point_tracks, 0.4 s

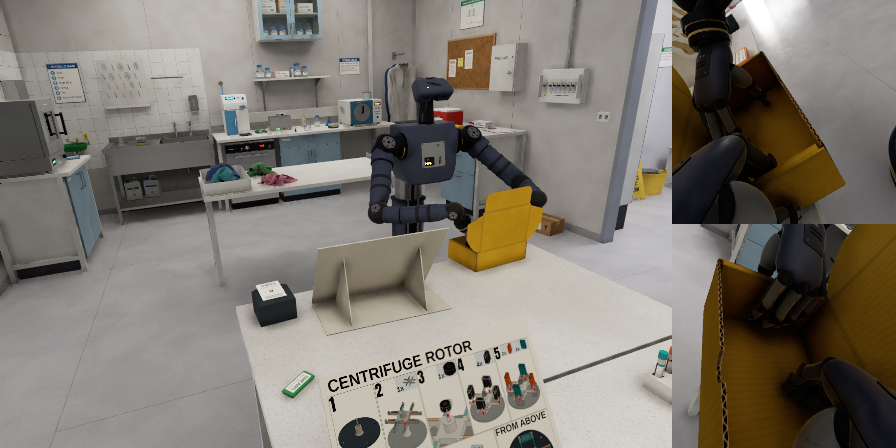R 576 126 1675, 7 92 39, 98 2 -21, 82, tips 14 -2 124, 21 95 125, 4 97 124, -13 97 121, -27 94 107. L 709 86 1739, 0 89 45, 91 -18 37, 4, tips 17 -38 123, 20 -56 124, 4 -57 125, -12 -57 121, -28 -61 109. Base. Camera 726, -5 -94 -34
0: (480.0, 227.1, 1.629)
1: (464.7, 254.0, 1.686)
2: (491.4, 254.8, 1.664)
3: (0.014, -0.002, 0.124)
4: (0.021, 0.095, 0.125)
5: (0.004, 0.097, 0.124)
6: (-0.013, 0.097, 0.121)
7: (-0.027, 0.094, 0.107)
10: (510.1, 217.7, 1.685)
11: (506.7, 243.0, 1.743)
12: (502.4, 244.1, 1.735)
13: (0.017, -0.038, 0.123)
14: (0.020, -0.056, 0.124)
15: (0.004, -0.057, 0.125)
16: (-0.012, -0.057, 0.121)
17: (-0.028, -0.061, 0.109)
base: (0.000, 0.000, 0.000)

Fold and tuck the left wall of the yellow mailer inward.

0: (479.7, 226.1, 1.624)
1: (463.9, 252.7, 1.682)
2: (490.4, 253.9, 1.662)
3: (0.015, -0.001, 0.125)
5: (0.004, 0.096, 0.125)
7: (-0.027, 0.096, 0.106)
10: (510.2, 218.1, 1.684)
11: (506.4, 243.5, 1.741)
12: (502.8, 244.5, 1.734)
13: (0.020, -0.069, 0.108)
14: (0.020, -0.043, 0.119)
15: (0.005, -0.047, 0.120)
16: (-0.012, -0.053, 0.120)
17: (-0.027, -0.061, 0.108)
